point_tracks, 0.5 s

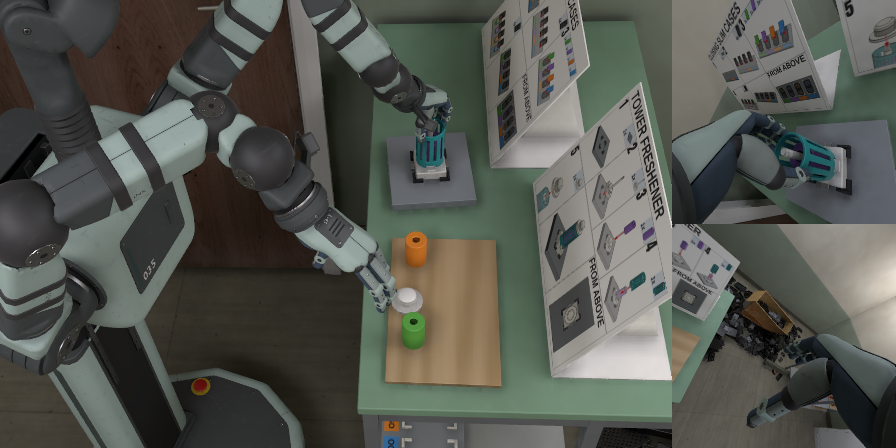R 21 64 1075, 7 63 78, 86 35 -36, 81, tips 13 -10 103, 18 89 104, 3 90 105, -11 90 102. L 179 -178 1644, 8 63 77, -67 61 -43, 46, tips 13 -9 104, 18 -67 105, 3 -68 105, -11 -62 102. Base. Camera 2165, -7 -63 -78
0: (346.8, 212.9, 0.982)
1: (317.1, 260.6, 1.093)
2: (389.1, 291.3, 1.057)
3: (0.013, -0.010, 0.103)
4: (0.018, 0.089, 0.104)
5: (0.003, 0.090, 0.105)
6: (-0.011, 0.090, 0.102)
10: (431.7, 78.5, 1.551)
11: (420.0, 137.5, 1.630)
12: (442.1, 117.6, 1.658)
13: (0.013, -0.009, 0.104)
14: (0.018, -0.067, 0.105)
15: (0.003, -0.068, 0.105)
16: (-0.011, -0.062, 0.102)
base: (0.000, 0.000, 0.000)

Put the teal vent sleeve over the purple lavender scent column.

0: (346.7, 213.0, 0.982)
1: (316.9, 260.7, 1.093)
2: (389.0, 291.4, 1.057)
10: (431.5, 81.6, 1.556)
11: (422.0, 138.4, 1.637)
12: (439.8, 122.3, 1.660)
13: (0.013, -0.008, 0.104)
14: (0.018, -0.068, 0.105)
15: (0.003, -0.069, 0.105)
16: (-0.011, -0.063, 0.102)
